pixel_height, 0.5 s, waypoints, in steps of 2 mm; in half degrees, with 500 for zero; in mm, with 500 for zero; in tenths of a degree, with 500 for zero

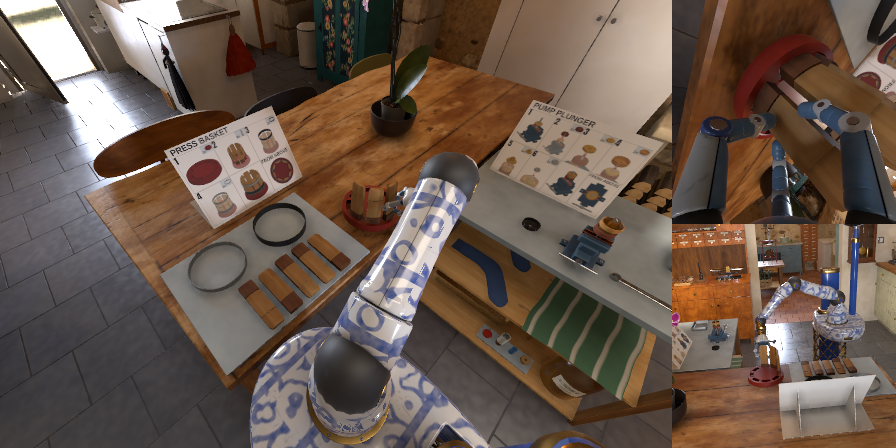R 198 716 699, -50 71 49, -51 -70 50, 37, tips 0 -19 142, 29 9 145, -29 9 145. Base. Camera 1586, 0 76 65, 100 0 0

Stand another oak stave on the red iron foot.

R393206434500500500526t500480505i506511502m493511502 B500500500
